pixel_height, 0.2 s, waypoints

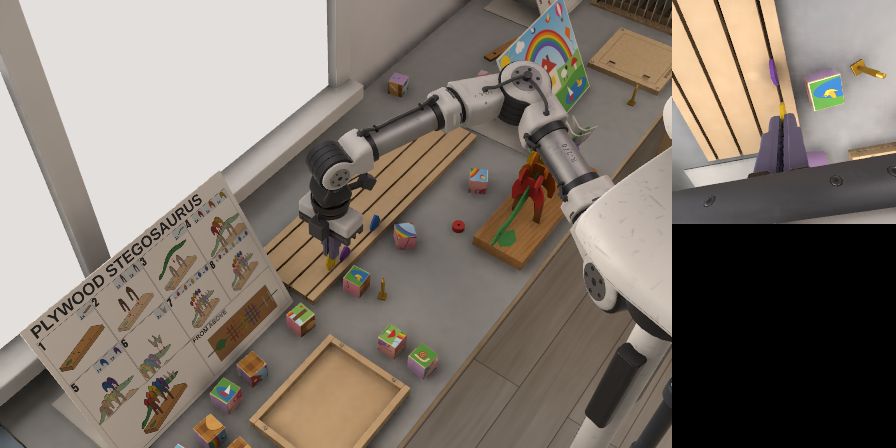R -19 1150 936, 0 100 0, 79 0 -61, 3. Base. Camera 1232, -1 75 66, 100 1 0

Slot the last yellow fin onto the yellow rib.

R351231119500500500497 B500500500
